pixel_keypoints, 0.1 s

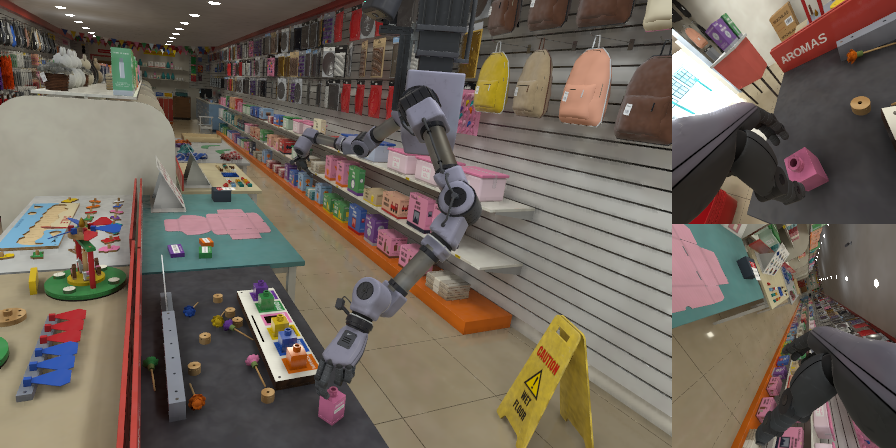R -156 -272 2332, 35 70 63, -49 -44 75, 96, tips 15 -12 123, 26 105 124, 5 106 125, -16 106 122, -40 102 103. L -5 371 1036, -8 96 29, 59 -18 78, 64, tips 15 -6 125, 24 -85 125, 5 -86 125, -11 -40 66, -27 -38 59. Base. Camera 745, 8 -96 -28

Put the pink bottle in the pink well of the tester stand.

R460394500 L500682509504740500486758517t500490500i499511500m500511500r500500500l500500500
